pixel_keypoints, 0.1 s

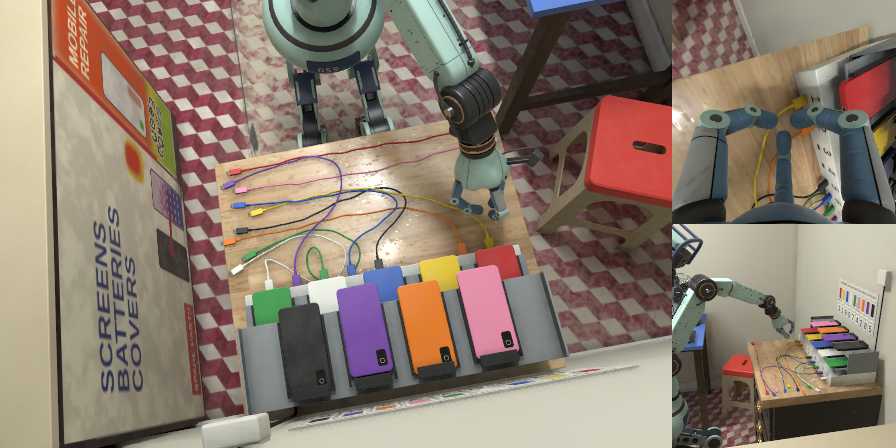R 286 -23 1022, 30 70 64, -63 65 -42, 16, tips 0 -16 133, 14 8 133, -14 8 133. Base. Camera 1054, -7 -28 -96

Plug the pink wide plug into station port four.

R638398497653457501646478500t500500500i500500500m500500500 B500500500
